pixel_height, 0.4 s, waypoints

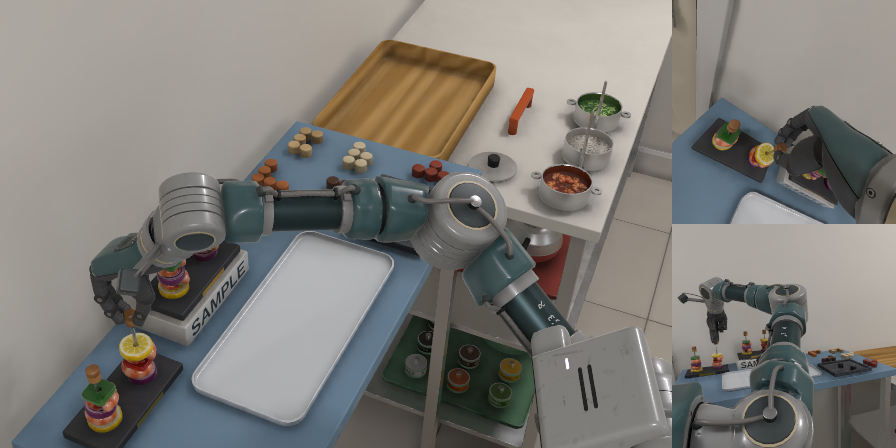R -260 821 783, -1 100 0, -91 -1 42, 9, tips 15 35 124, 24 58 125, 6 61 125, -10 43 56, -22 42 51. Base. Camera 957, 0 65 76, 100 0 0

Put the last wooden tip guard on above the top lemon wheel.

R131322120500500500491t499506499i499497499m500496498r500500500l500500501 B500500500
